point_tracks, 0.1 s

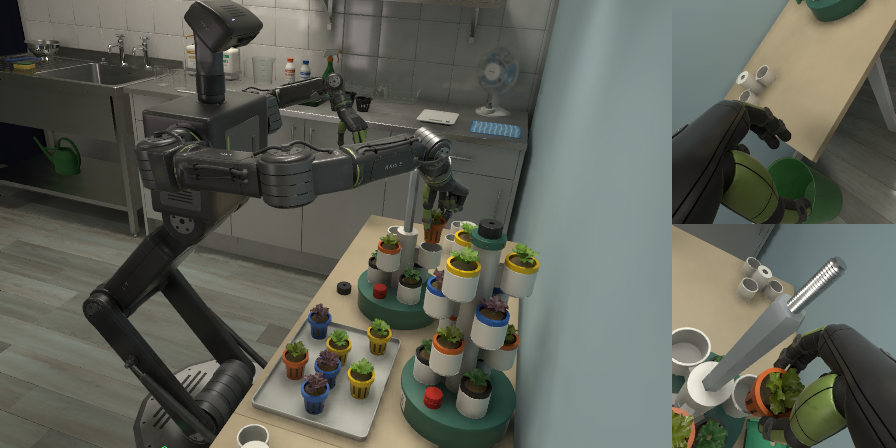R 222 -8 1137, -6 89 45, 65 -31 70, 46, tips 16 14 125, 24 75 125, 7 75 125, -10 42 56, -22 42 51. L 45 -243 1691, -5 90 44, -66 -36 66, 62, tips 15 -9 125, 24 -85 125, 6 -85 125, -10 -40 66, -21 -39 59. Base. Camera 734, 6 -90 -44
0: (443.0, 168.7, 1.083)
1: (427.0, 224.0, 1.114)
2: (442.1, 214.9, 1.160)
3: (0.016, 0.014, 0.125)
4: (0.024, 0.075, 0.125)
5: (0.007, 0.075, 0.125)
6: (-0.010, 0.042, 0.056)
7: (-0.022, 0.042, 0.051)
10: (350.8, 113.7, 1.639)
11: (340.2, 146.4, 1.718)
12: (356.9, 152.9, 1.664)
13: (0.015, -0.009, 0.125)
14: (0.024, -0.085, 0.125)
15: (0.006, -0.085, 0.125)
16: (-0.010, -0.040, 0.066)
17: (-0.021, -0.039, 0.059)
base: (0.000, 0.000, 0.000)

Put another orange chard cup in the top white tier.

0: (443.4, 173.1, 1.094)
1: (429.5, 226.6, 1.130)
2: (440.8, 219.5, 1.166)
3: (0.017, 0.027, 0.123)
4: (0.024, 0.069, 0.124)
5: (0.006, 0.069, 0.124)
7: (-0.021, 0.041, 0.051)
10: (350.8, 113.6, 1.638)
11: (340.2, 146.3, 1.717)
12: (356.9, 152.9, 1.663)
13: (0.015, -0.008, 0.125)
14: (0.024, -0.086, 0.125)
